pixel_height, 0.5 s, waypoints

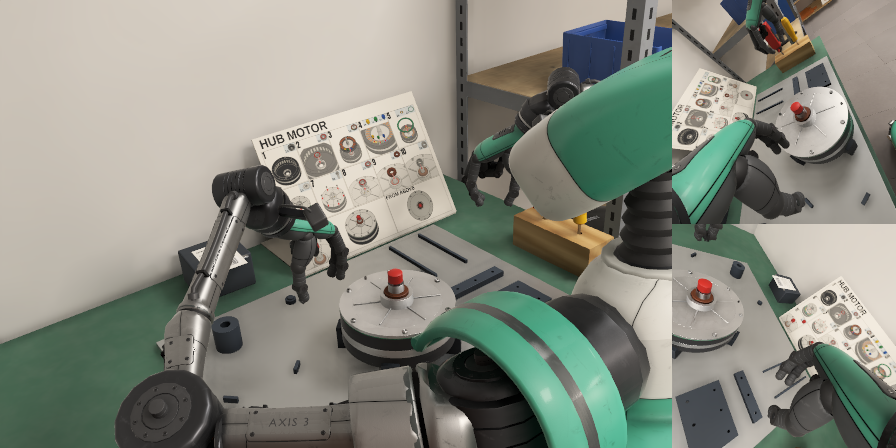R 229 539 1076, 1 100 0, -93 1 36, 34, tips 15 22 124, 24 71 126, 6 71 125, -10 40 66, -21 39 59. L -75 545 857, 0 100 -1, -61 -1 -79, 60, tips 15 -9 124, 24 -84 126, 7 -84 126, -10 -40 65, -21 -39 60. Base. Camera 742, -4 46 88, 100 9 0

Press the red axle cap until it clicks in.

R493197203500500500501t500499500i500500500m500500500r500500499l500500500 L266310185499502499499t500500500i500500500m500501500r500500500l501500500 B500500500
